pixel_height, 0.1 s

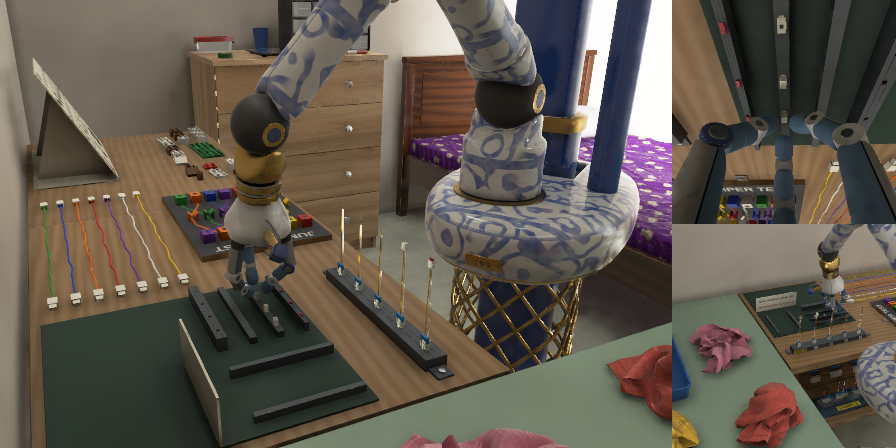R -114 395 792, -8 98 20, -99 -11 9, 14, tips 0 -15 147, 13 8 146, -13 8 146. Camera 430, 0 36 93, 100 -1 0

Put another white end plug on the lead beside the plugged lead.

R255284032500499500501i499500500m500500500
